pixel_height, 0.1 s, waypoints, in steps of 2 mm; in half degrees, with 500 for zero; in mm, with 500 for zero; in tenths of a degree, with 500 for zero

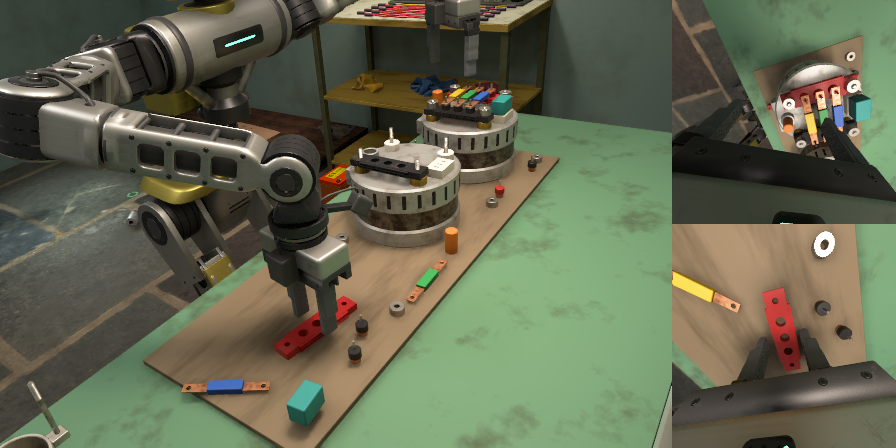R -76 465 550, 0 100 0, 70 0 -71, 44. L 190 306 1064, 0 100 0, 40 0 -92, 110. Base. Camera 1338, -5 52 85, 99 10 0

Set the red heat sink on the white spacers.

R314318434499501500500 L450061516500500500500
